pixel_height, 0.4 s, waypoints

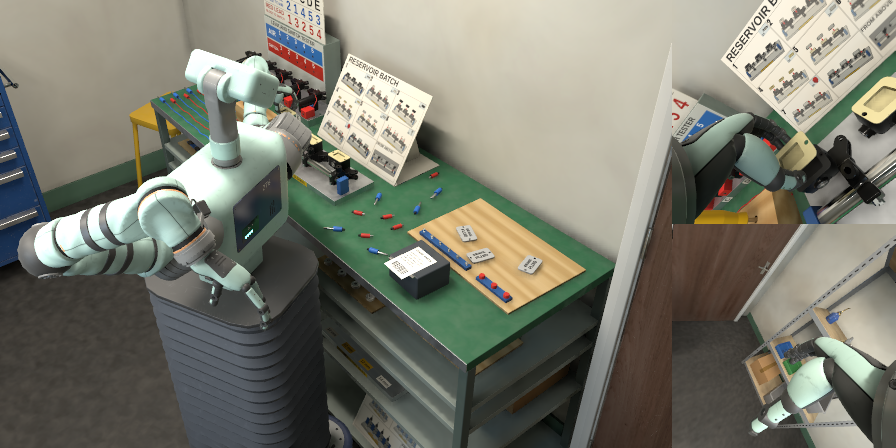R -184 779 812, 0 100 0, 88 0 -47, 81, tips 13 -10 103, 18 89 104, 3 90 105. L -214 1137 2128, 0 100 0, -77 0 -64, 39, tips 13 -13 104, 20 -65 105, 5 -65 105. Base. Camera 1284, -3 60 80, 100 4 0

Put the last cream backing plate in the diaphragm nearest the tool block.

R239309505500500500500 L285115124501500499485t500497500i500501500m500501500 B500500500
